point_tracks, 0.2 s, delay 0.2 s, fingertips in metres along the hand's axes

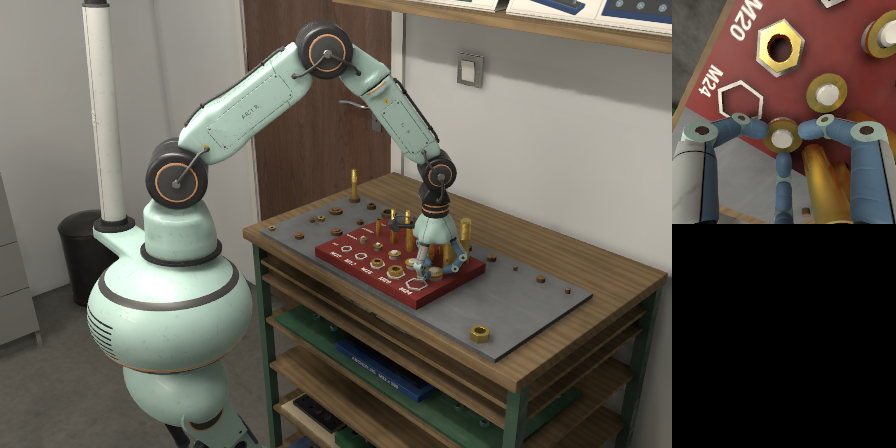R 221 109 1612, 4 90 44, 63 -36 69, 36, tips 0 -27 132, 22 13 132, -23 13 132. Base. Camera 1681, -3 -90 -44
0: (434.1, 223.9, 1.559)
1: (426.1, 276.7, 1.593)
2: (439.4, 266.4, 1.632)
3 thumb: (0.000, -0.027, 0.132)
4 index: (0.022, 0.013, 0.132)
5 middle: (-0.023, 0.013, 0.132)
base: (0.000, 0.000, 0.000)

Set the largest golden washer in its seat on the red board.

0: (434.1, 223.8, 1.560)
1: (426.5, 276.4, 1.594)
2: (439.0, 266.7, 1.631)
3 thumb: (0.000, -0.026, 0.133)
4 index: (0.021, 0.012, 0.132)
5 middle: (-0.022, 0.013, 0.132)
